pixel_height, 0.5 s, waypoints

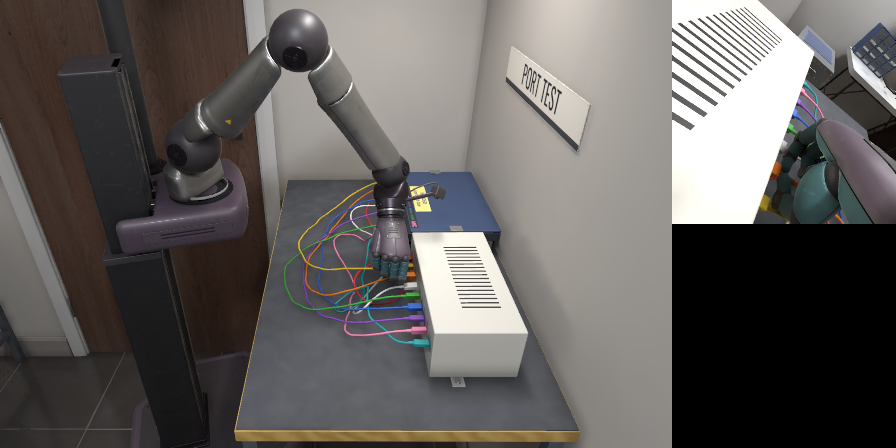R 123 661 841, 0 100 -2, -3 -2 -100, 0, tips 17 37 106, 20 52 109, 6 44 65, -10 41 59, -21 40 53. Base. Camera 710, -1 52 85, 100 1 0

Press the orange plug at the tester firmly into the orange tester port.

R402278051501499500500t501504499i501495497m500500504r500500503l500500503 B500500500
